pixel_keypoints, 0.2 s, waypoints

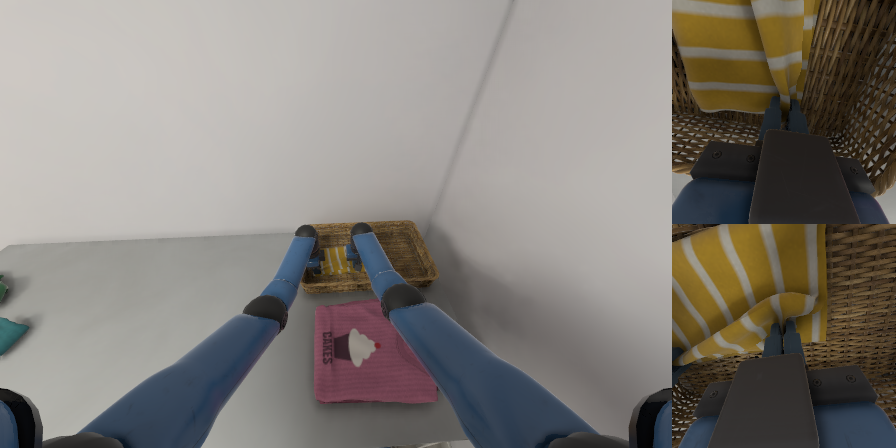R 86 171 959, -2 63 78, 100 -6 7, 7. L -78 190 939, 11 68 73, 4 73 -68, 13. Base. Head 0 42. Camera 1601, 0 -74 -67

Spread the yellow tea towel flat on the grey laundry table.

R522536503511560501527559504 L475541501480569505481563496 B500500500 E500501
